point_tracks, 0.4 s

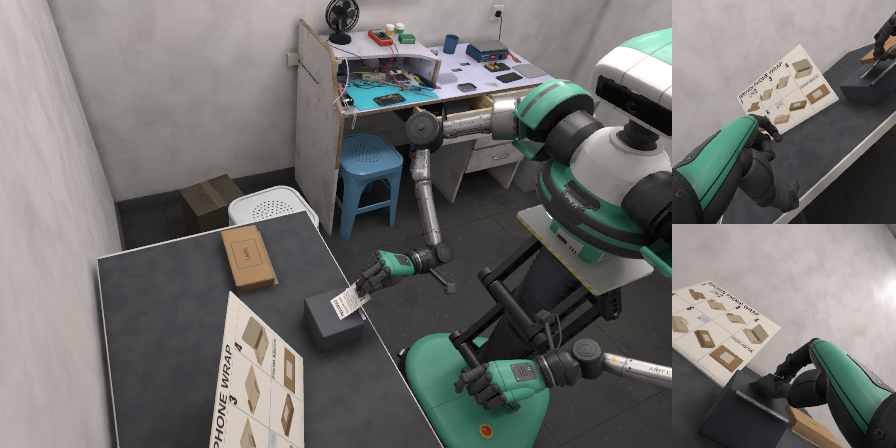R 65 161 1103, -80 60 11, -44 -45 -77, 0, tips 15 43 123, 24 54 126, 7 54 125, -10 43 56, -22 42 51. L 270 335 914, -50 65 58, 86 25 45, 39, tips 15 -10 115, 15 -84 116, 6 -43 74, -10 -40 66, -22 -39 59. Base. Camera 995, 9 -72 -69
0: (402.8, 260.5, 1.090)
1: (363.9, 291.2, 1.111)
2: (360.6, 288.4, 1.096)
3: (0.015, 0.043, 0.123)
4: (0.024, 0.054, 0.126)
5: (0.007, 0.054, 0.125)
6: (-0.010, 0.043, 0.056)
7: (-0.022, 0.042, 0.051)
10: (514.5, 362.9, 0.845)
11: (481.5, 392.5, 0.927)
12: (460.0, 389.9, 0.901)
13: (0.015, -0.010, 0.115)
14: (0.015, -0.084, 0.116)
15: (0.006, -0.043, 0.074)
16: (-0.010, -0.040, 0.066)
17: (-0.022, -0.039, 0.059)
base: (0.000, 0.000, 0.000)

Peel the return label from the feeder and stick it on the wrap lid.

0: (406.6, 247.6, 1.059)
1: (366.4, 279.4, 1.080)
2: (363.1, 276.3, 1.064)
3: (0.016, 0.053, 0.120)
4: (0.022, 0.047, 0.123)
5: (0.006, 0.048, 0.122)
6: (-0.010, 0.044, 0.055)
7: (-0.021, 0.042, 0.051)
10: (514.5, 362.9, 0.845)
11: (481.6, 392.6, 0.928)
12: (460.0, 389.9, 0.901)
17: (-0.021, -0.040, 0.059)
